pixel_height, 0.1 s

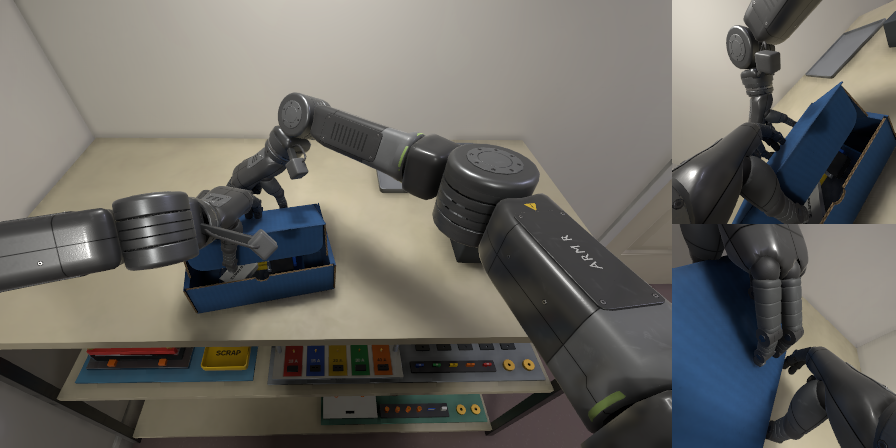R -146 471 473, 0 100 1, -99 0 -10, 81, tips 15 -1 124, 24 95 125, 6 94 125, -10 40 66, -21 39 60. L -145 421 364, -2 98 21, -19 20 -96, 88, tips 15 8 123, 23 -96 125, 6 -93 125, -10 -40 66, -21 -39 60. Base. Head -13 42. Camera 527, 2 73 69, 100 -2 0

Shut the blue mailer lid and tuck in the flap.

R258211056500500500499t500500500i500500500m500500500r499500500l500500500 L244240096488500499482t501489502i501509501m500504500r500500498l500500498 B500500500
